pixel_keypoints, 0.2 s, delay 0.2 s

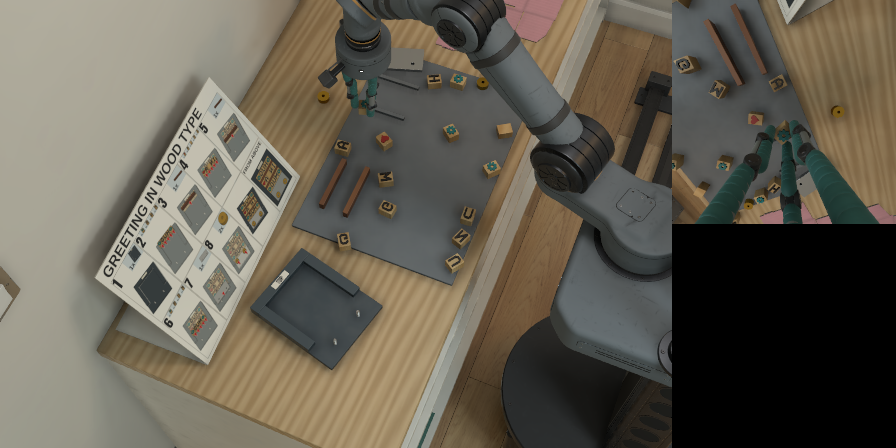R 58 -237 1881, 5 47 88, -99 -6 9, 27. Base. Camera 1644, -6 -47 -88

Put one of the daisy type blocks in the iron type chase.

R509317473522374474502369475 B500500500
